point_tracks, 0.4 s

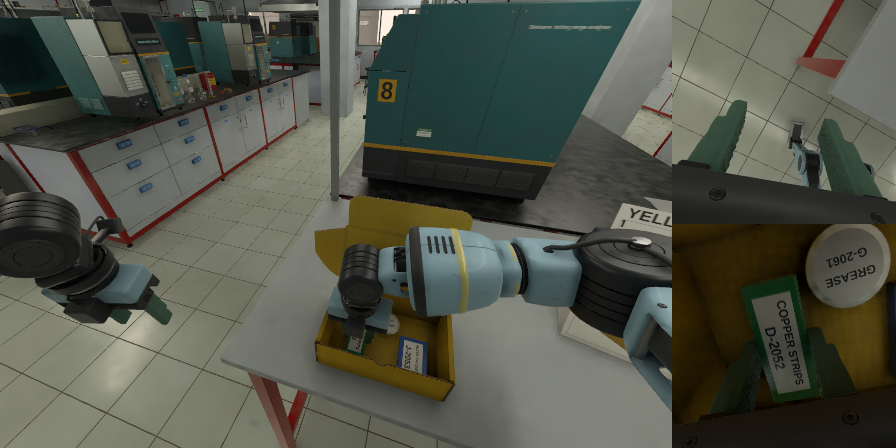R 47 231 550, 3 74 67, 95 18 -24, 39. L -320 152 433, 1 68 73, 100 1 -2, 60. Base. Camera 1394, 0 -80 -60
0: (359.2, 302.0, 0.469)
1: (343.9, 328.5, 0.557)
2: (371.1, 336.3, 0.543)
10: (92.2, 276.5, 0.345)
11: (165.9, 315.1, 0.432)
12: (118.5, 314.4, 0.433)
base: (0.000, 0.000, 0.000)

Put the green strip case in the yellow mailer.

0: (359.1, 304.7, 0.473)
1: (340.5, 329.6, 0.563)
2: (374.6, 339.4, 0.545)
10: (105.9, 256.4, 0.351)
11: (178.9, 300.2, 0.432)
12: (140.7, 291.1, 0.451)
